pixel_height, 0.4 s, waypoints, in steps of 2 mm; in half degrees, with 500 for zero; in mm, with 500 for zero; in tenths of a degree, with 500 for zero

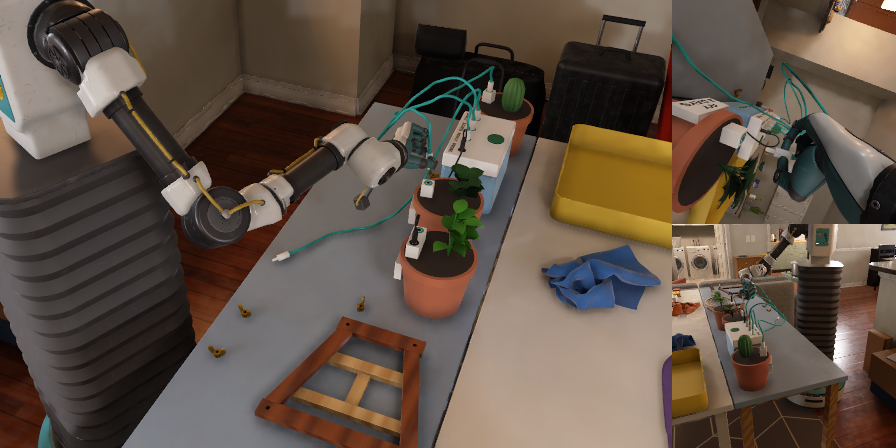R 221 820 1233, 89 37 28, -30 -2 95, 2, tips 17 34 106, 20 57 108, 7 45 63, -10 43 56, -22 41 51. Base. Camera 1844, 1 63 77, 100 -2 0

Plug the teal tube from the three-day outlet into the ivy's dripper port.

R434166496505500502498t502513493i502486492m500499500r500500500l501499501 B500500500
